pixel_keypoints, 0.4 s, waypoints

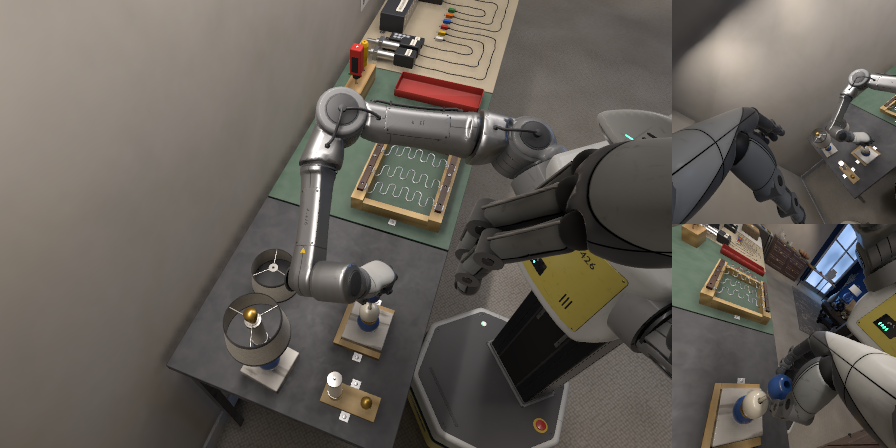R 83 158 1032, 3 58 82, 78 -53 34, 34, tips 14 23 134, 26 74 135, 7 74 135, -11 46 60. L 152 39 276, 1 58 82, 89 37 -27, 104, tips 9 10 133, 25 -112 135, 6 -113 135, -11 -113 131. Base. Camera 1915, -1 -58 -82

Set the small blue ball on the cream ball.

R537569521528614521540600516t499516496i499492498m500492497r500499501 L864382501 B500500500
